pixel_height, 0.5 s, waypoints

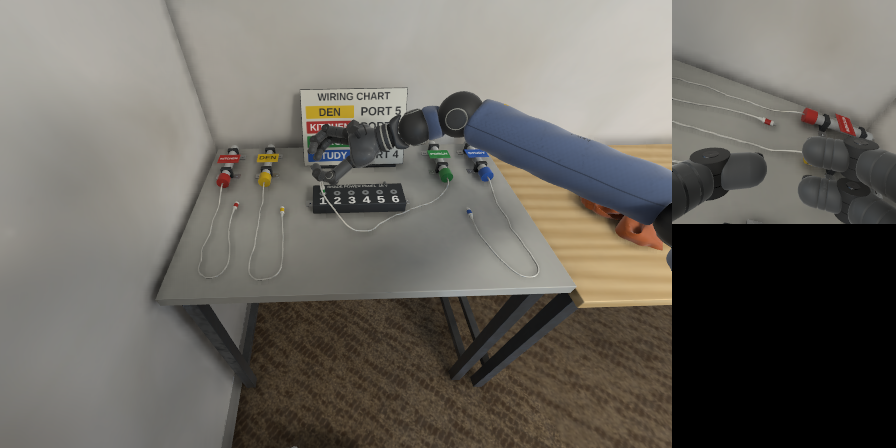R -62 450 640, -91 41 10, -4 -32 95, 23, tips 0 -24 158, 15 22 160, -15 21 160. Camera 621, 0 73 68, 100 0 0

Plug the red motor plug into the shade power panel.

R274164161524456457499t500500500i500500500m500500500
